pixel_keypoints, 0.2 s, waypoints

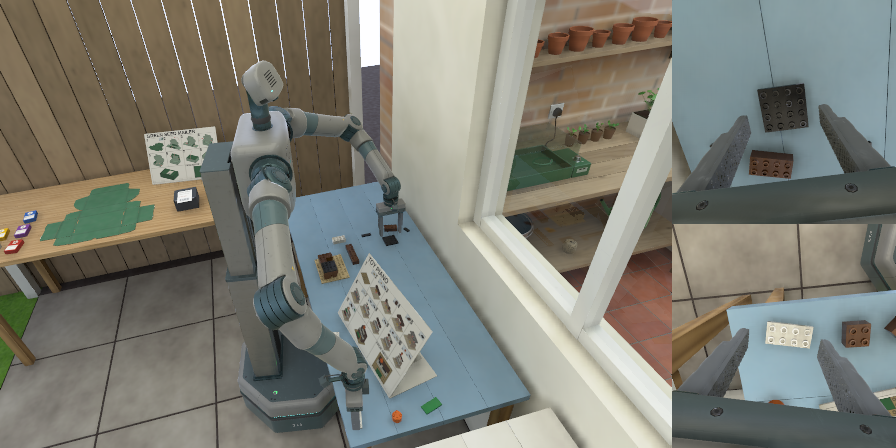R 61 594 1366, 6 80 60, 0 -60 80, 82. L 261 37 2076, 7 80 60, -97 20 -16, 82. Base. Camera 1358, -7 -79 -60

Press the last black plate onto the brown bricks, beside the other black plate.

R517747500 L553485506543518506563512506 B500500500
